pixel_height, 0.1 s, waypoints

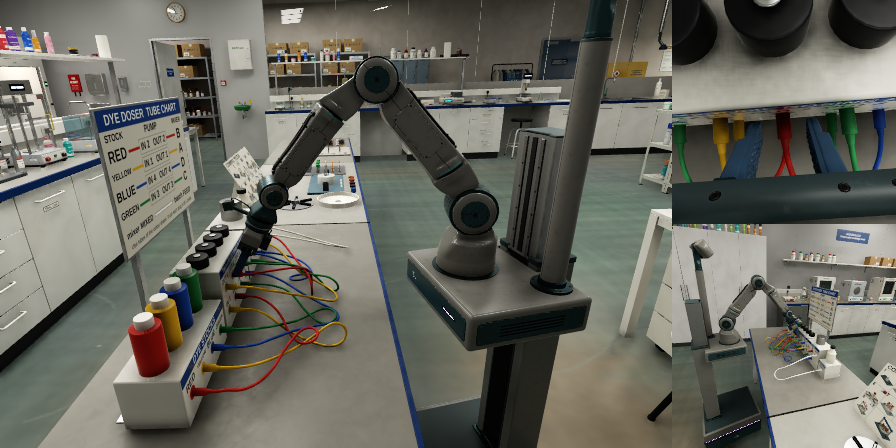R -265 461 928, -46 89 0, -1 -1 100, 41. Base. Camera 599, -1 35 94, 100 3 0

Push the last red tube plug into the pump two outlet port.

R245259156500500500499 B500500500
